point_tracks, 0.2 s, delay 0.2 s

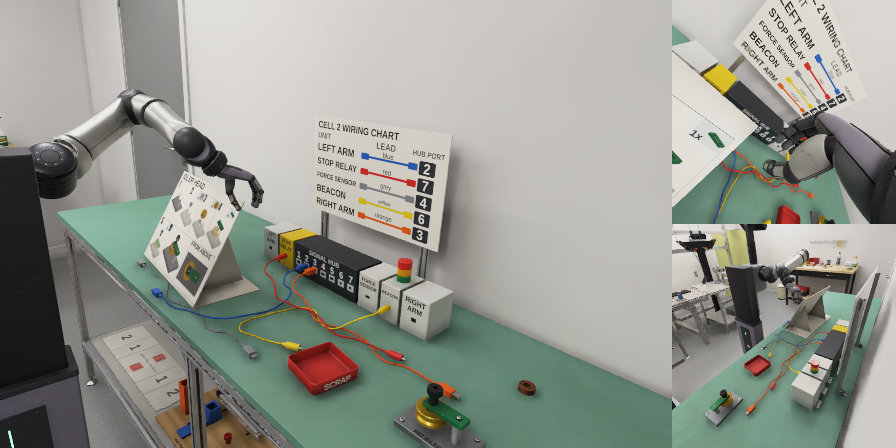R -223 -48 1104, 14 93 35, 89 -27 37, 26, tips 13 20 104, 18 59 106, 3 59 105, -10 59 102. Base. Camera 585, 4 -95 -32
0: (234.6, 156.2, 1.063)
1: (235.9, 206.0, 1.096)
2: (254.0, 201.2, 1.113)
3: (0.013, 0.020, 0.104)
4: (0.018, 0.059, 0.106)
5: (0.003, 0.059, 0.105)
6: (-0.010, 0.059, 0.102)
base: (0.000, 0.000, 0.000)

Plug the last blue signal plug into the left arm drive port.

0: (234.2, 156.0, 1.063)
1: (235.6, 205.8, 1.096)
2: (253.7, 201.0, 1.114)
base: (0.107, 0.054, 0.042)
